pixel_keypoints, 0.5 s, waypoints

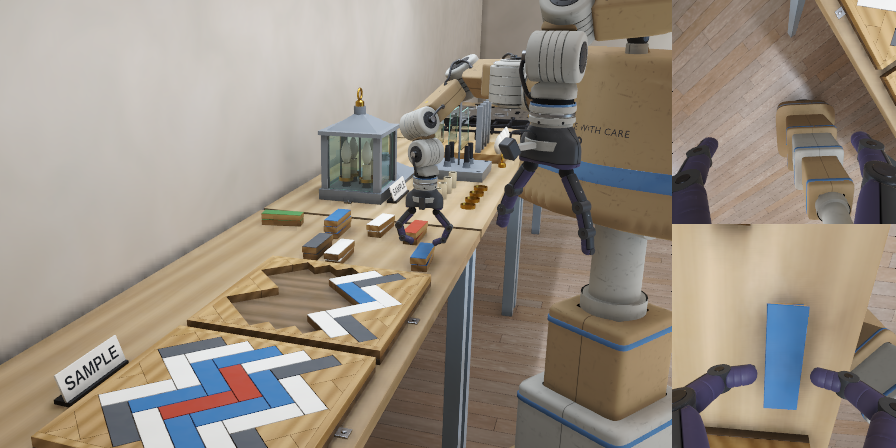R 218 53 1814, 1 96 29, 96 8 -27, 46, tips 0 -32 130, 0 31 130. L 287 9 1004, 1 96 30, -57 -24 79, 126, tips 0 75 146, 0 -74 147. Base. Camera 638, -1 -96 -30

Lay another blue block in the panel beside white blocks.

R586472503574539503596543503t500500500i500500500 L711381500665490500749528500 B500500500
